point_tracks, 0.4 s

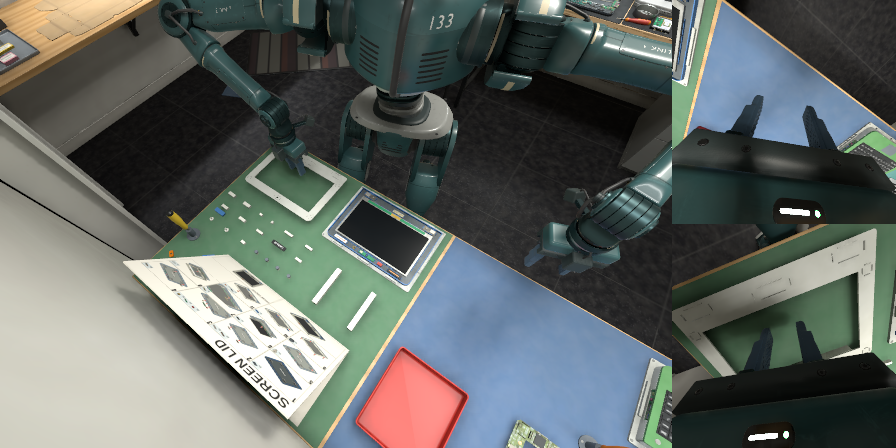R -120 -173 957, 17 51 84, 72 52 -46, 34. L 439 84 646, 5 48 88, 96 24 -18, 56. Base. Camera 802, -4 -47 -88
0: (284.0, 138.1, 0.856)
1: (290.3, 163.1, 0.970)
2: (301.8, 170.8, 0.945)
10: (583.7, 238.5, 0.541)
11: (565.8, 268.2, 0.640)
12: (526.3, 258.7, 0.653)
base: (0.000, 0.000, 0.000)

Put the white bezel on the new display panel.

0: (259.7, 127.7, 0.878)
1: (264.6, 153.2, 0.991)
2: (275.8, 161.2, 0.970)
10: (583.7, 238.5, 0.541)
11: (565.9, 268.2, 0.640)
12: (526.3, 258.7, 0.653)
